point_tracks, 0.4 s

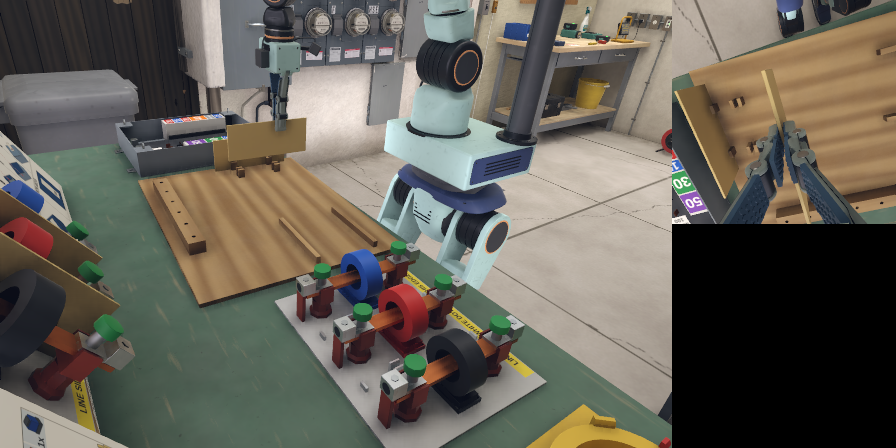R -135 -242 1082, -6 87 49, 51 45 -73, 3. Base. Camera 491, 5 -87 -48
0: (278.3, 68.7, 1.023)
1: (276.1, 119.7, 1.090)
2: (280.2, 122.5, 1.073)
base: (0.000, 0.000, 0.000)

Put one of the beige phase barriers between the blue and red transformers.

0: (299.5, 75.2, 0.925)
1: (295.7, 131.2, 0.990)
2: (299.9, 133.9, 0.975)
